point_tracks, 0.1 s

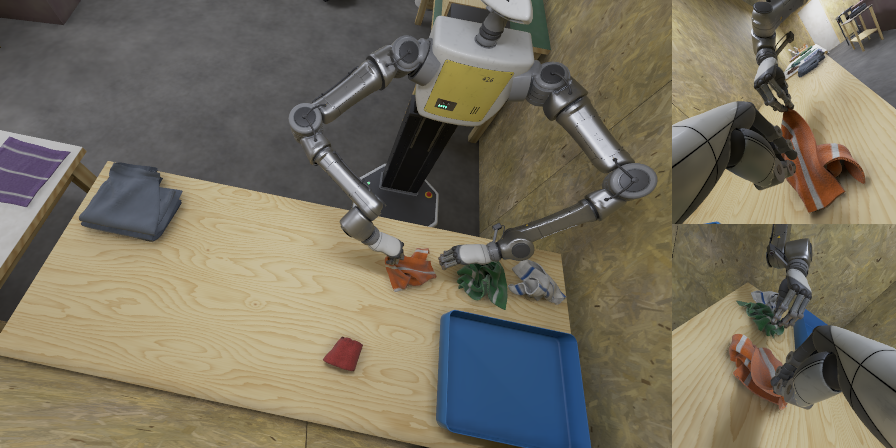R 190 108 1097, 13 47 87, 93 25 -27, 0, tips 18 49 133, 25 55 136, 7 60 135, -12 51 132. L 385 129 1108, -42 41 81, 90 9 42, 0, tips 18 -44 133, 27 -60 137, 6 -57 135, -11 -60 132. Base. Camera 1150, 8 -42 -90
0: (390.2, 239.1, 0.992)
1: (386.6, 253.1, 1.100)
2: (392.2, 254.7, 1.094)
3: (0.018, 0.049, 0.133)
4: (0.025, 0.055, 0.136)
5: (0.007, 0.060, 0.135)
6: (-0.012, 0.051, 0.132)
10: (470.2, 247.6, 1.011)
11: (446.3, 259.6, 1.112)
12: (442.0, 259.4, 1.104)
13: (0.018, -0.044, 0.133)
14: (0.027, -0.060, 0.137)
15: (0.006, -0.057, 0.135)
16: (-0.011, -0.060, 0.132)
base: (0.000, 0.000, 0.000)

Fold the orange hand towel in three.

0: (391.9, 235.1, 0.966)
1: (389.3, 250.5, 1.072)
2: (395.0, 252.0, 1.066)
3: (0.023, 0.086, 0.108)
4: (0.019, 0.030, 0.122)
5: (0.006, 0.046, 0.128)
6: (-0.012, 0.052, 0.132)
10: (474.5, 247.1, 1.008)
11: (455.3, 259.7, 1.121)
12: (439.5, 259.0, 1.087)
13: (0.012, -0.012, 0.133)
14: (0.027, -0.088, 0.137)
15: (0.006, -0.083, 0.136)
16: (-0.011, -0.084, 0.131)
